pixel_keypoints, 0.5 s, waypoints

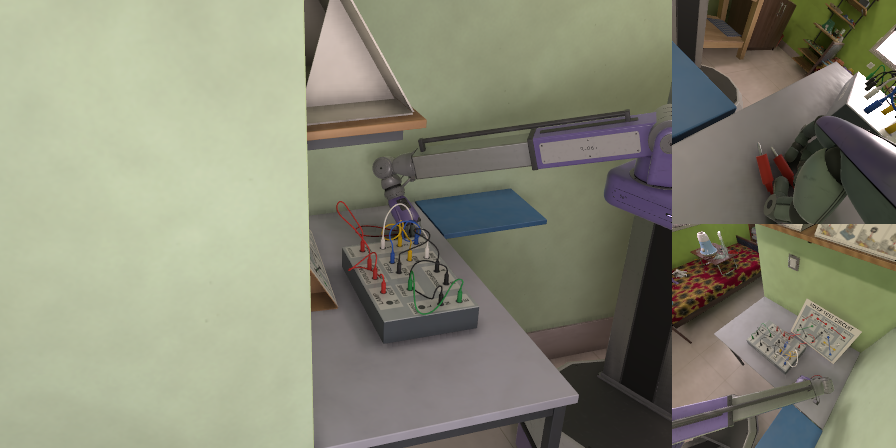R 231 41 2343, 6 85 53, 48 44 -76, 7, tips 17 29 104, 18 66 104, 6 36 87, -9 32 78, -19 32 71. Base. Camera 1928, 0 -88 -47

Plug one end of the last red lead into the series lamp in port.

R572470501572517499574521502t500505500i500493499m499500500r500500500l500500500 B500500500
